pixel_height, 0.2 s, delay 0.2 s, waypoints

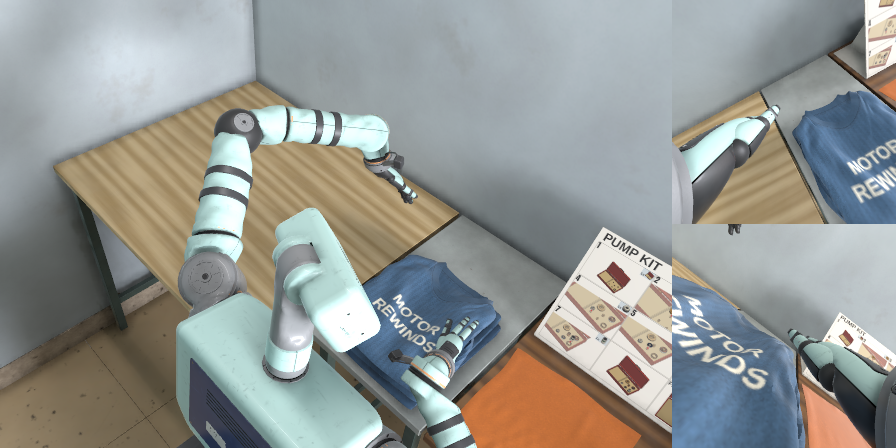R 295 1115 766, 14 90 42, 67 -40 63, 25, tips 46 87 63, 22 121 81, 4 128 85. L 168 938 1023, -5 85 -53, -60 -45 -66, 24, tips 46 -87 63, 22 -119 84, 4 -128 86. Base. Camera 1174, 3 69 72, 100 -5 0

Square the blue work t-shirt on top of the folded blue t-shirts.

R445351057500500500499t500500500 L389210236t500500500i500499497 B500500500
